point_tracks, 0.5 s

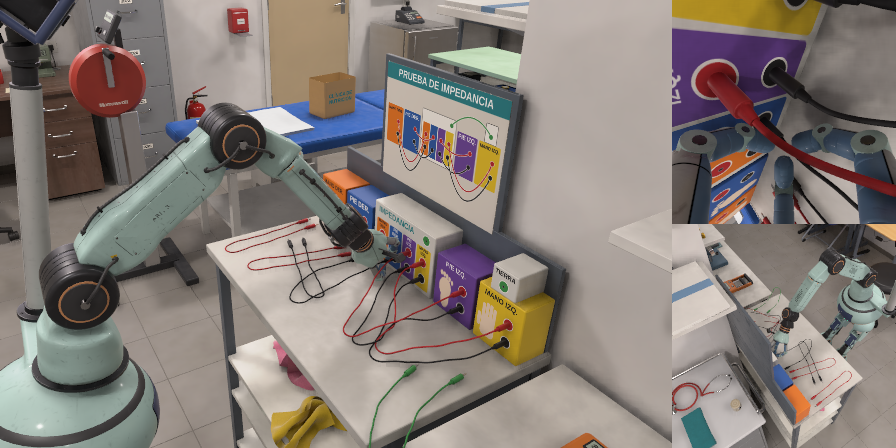R 120 95 1484, 39 37 84, -78 62 9, 17, tips 0 -17 133, 14 8 132, -14 8 133. Camera 1677, 1 -88 -47
0: (365.9, 244.6, 1.383)
1: (387.7, 255.8, 1.483)
2: (376.3, 264.9, 1.486)
3: (0.000, -0.017, 0.133)
4: (0.014, 0.008, 0.132)
5: (-0.014, 0.008, 0.133)

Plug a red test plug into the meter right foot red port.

0: (357.2, 241.9, 1.355)
1: (380.0, 253.6, 1.455)
2: (368.5, 262.7, 1.458)
3: (0.000, -0.016, 0.132)
4: (0.014, 0.009, 0.132)
5: (-0.014, 0.008, 0.132)
